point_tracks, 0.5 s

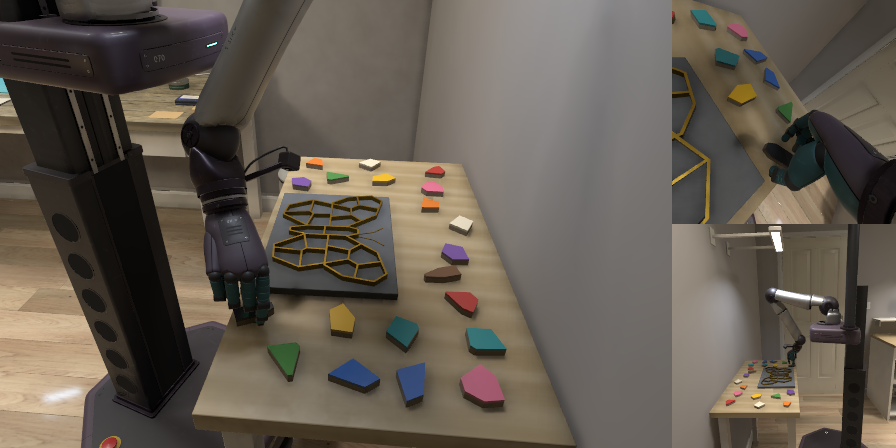R -115 112 603, -2 84 54, 38 50 -78, 27, tips 15 18 124, 16 76 125, 6 43 74, -10 40 66, -22 39 60. Base. Camera 444, 2 -84 -54
0: (245.5, 231.8, 0.539)
1: (249.9, 291.7, 0.622)
2: (257.7, 313.3, 0.585)
3: (0.015, 0.018, 0.124)
4: (0.016, 0.076, 0.125)
5: (0.006, 0.043, 0.074)
6: (-0.010, 0.040, 0.066)
7: (-0.022, 0.039, 0.060)
base: (0.000, 0.000, 0.000)

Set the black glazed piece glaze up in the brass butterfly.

0: (246.2, 239.6, 0.545)
1: (250.4, 297.9, 0.628)
2: (258.1, 319.7, 0.591)
4: (0.016, 0.077, 0.125)
5: (0.006, 0.044, 0.074)
6: (-0.010, 0.040, 0.067)
7: (-0.021, 0.039, 0.060)
